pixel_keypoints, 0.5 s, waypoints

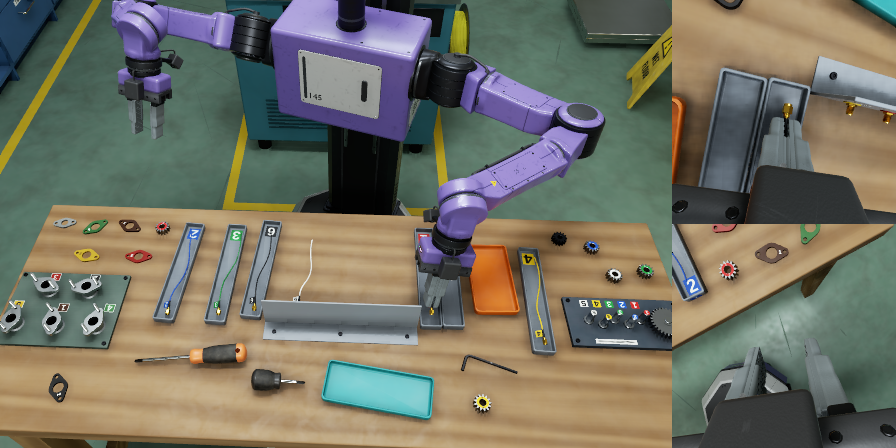R -402 -201 1186, -13 85 50, -94 -27 22, 38. L 182 141 1061, -16 84 51, -99 -11 -14, 3. Base. Camera 950, 0 -63 -78

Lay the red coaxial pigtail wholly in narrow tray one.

R309275500323363500300353500 L609536508584612506603614508 B500500500
